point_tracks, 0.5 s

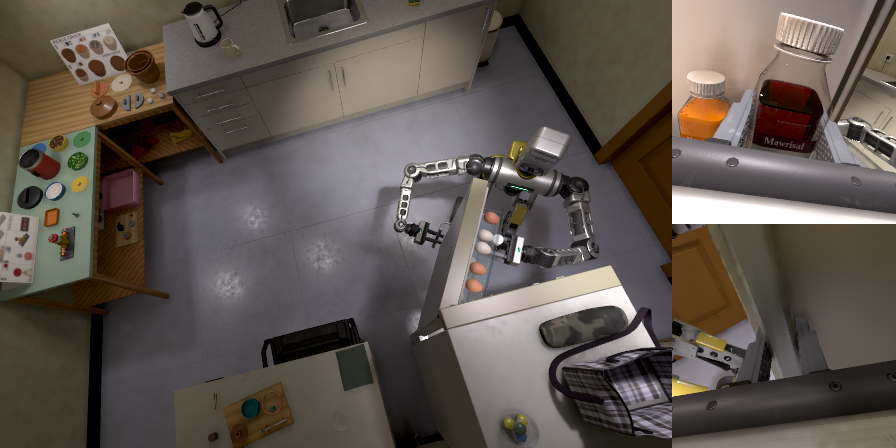R 520 75 1743, 94 32 -10, -33 90 -29, 25. L 607 79 1390, -93 -26 24, 33 -90 29, 55. Base. Camera 1795, -13 -35 -93
0: (416.1, 230.4, 1.755)
1: (440.4, 234.0, 1.750)
2: (438.2, 242.2, 1.737)
10: (519.5, 251.4, 1.361)
11: (489.4, 234.3, 1.400)
12: (485.7, 251.5, 1.379)
base: (0.000, 0.000, 0.000)

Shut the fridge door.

0: (416.4, 229.8, 1.755)
1: (440.1, 235.4, 1.748)
2: (439.2, 239.1, 1.742)
10: (541.4, 256.8, 1.399)
11: (509.8, 245.4, 1.427)
12: (509.9, 260.6, 1.405)
